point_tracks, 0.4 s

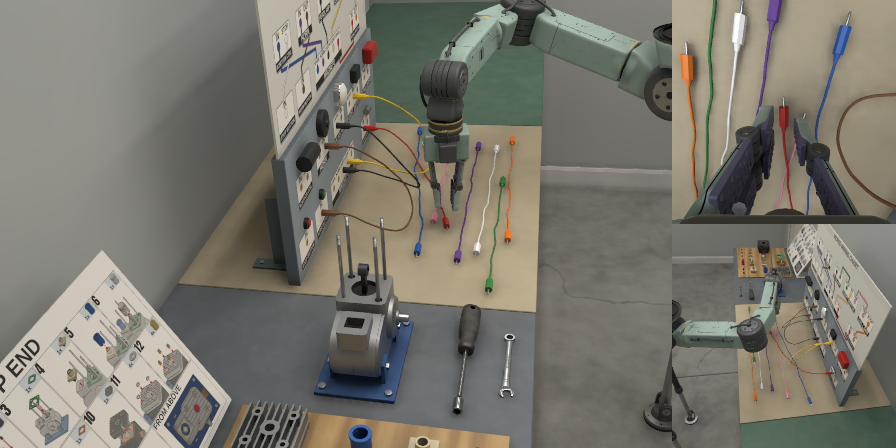R 217 -51 1492, 8 85 51, -100 6 6, 20. Base. Camera 812, -8 -85 -52
0: (444.6, 141.6, 1.430)
1: (455.3, 196.5, 1.491)
2: (435.0, 197.7, 1.493)
base: (0.000, 0.000, 0.000)

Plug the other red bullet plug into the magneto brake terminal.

0: (445.2, 162.5, 1.457)
1: (455.6, 215.6, 1.517)
2: (435.6, 216.8, 1.520)
